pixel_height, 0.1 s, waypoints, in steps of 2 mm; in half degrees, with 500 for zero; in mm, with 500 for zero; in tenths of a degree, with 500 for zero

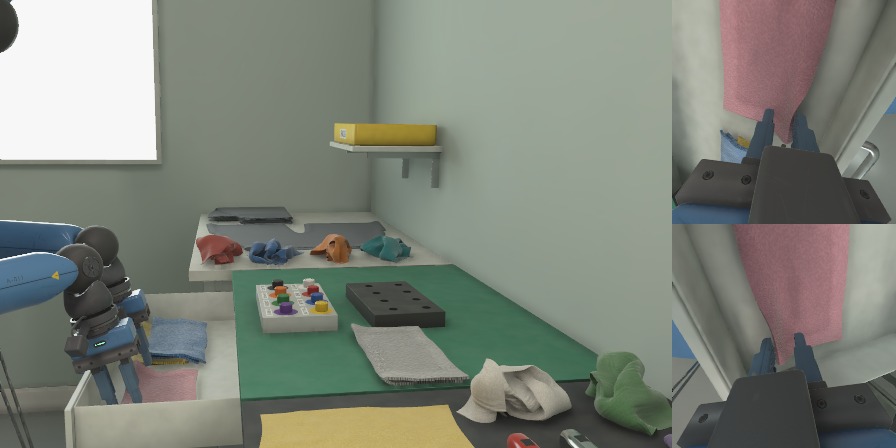R -327 440 1001, 27 96 5, 94 -27 18, 26. L -360 440 1178, 27 96 5, -94 28 -18, 26. Base. Camera 1181, 0 15 99, 100 -1 0

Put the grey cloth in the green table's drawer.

R123397372500500498499 L135358372500500498500 B500500500
